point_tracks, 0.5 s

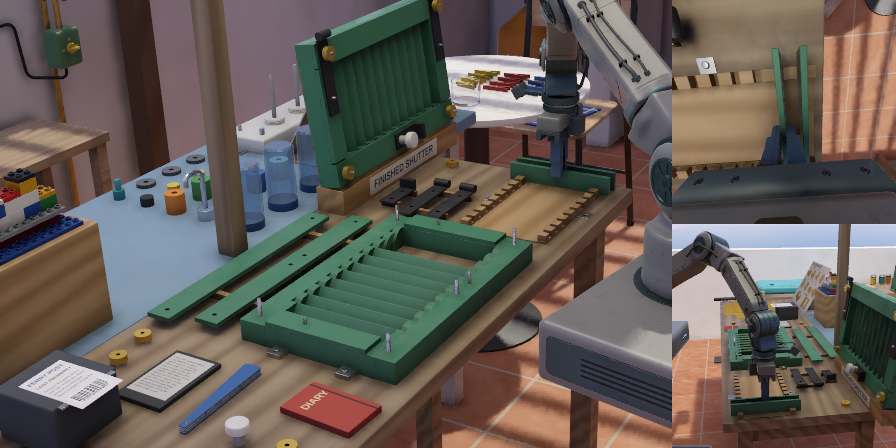R 425 -104 2137, 6 92 40, 56 -36 75, 7. Base. Camera 1608, -6 -91 -40
0: (559.2, 108.2, 2.089)
1: (555.0, 170.6, 2.127)
2: (560.8, 166.0, 2.147)
base: (0.000, 0.000, 0.000)

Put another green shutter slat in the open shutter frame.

0: (559.2, 96.6, 2.080)
1: (555.7, 158.9, 2.120)
2: (560.0, 155.6, 2.135)
